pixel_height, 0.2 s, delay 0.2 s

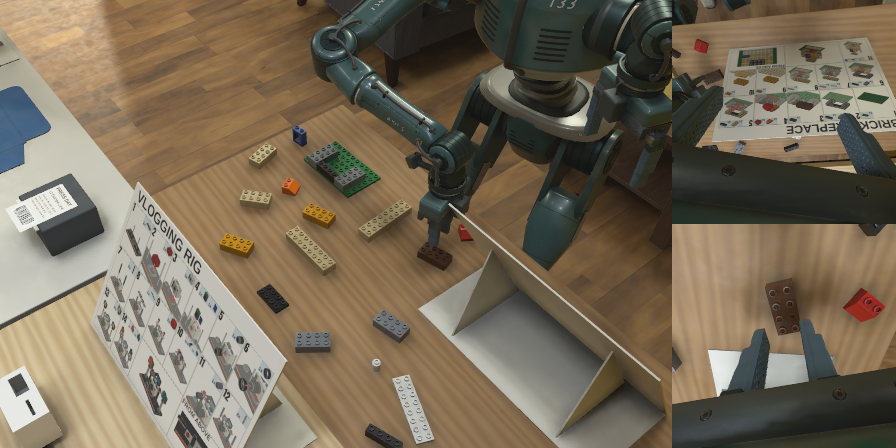R 195 1062 958, 0 100 0, 59 0 80, 31. L 406 724 811, 0 100 0, 33 0 -95, 110. Base. Camera 1144, 0 73 68, 100 0 0

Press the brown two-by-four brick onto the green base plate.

R437236070500500500500 L614151420 B500500500
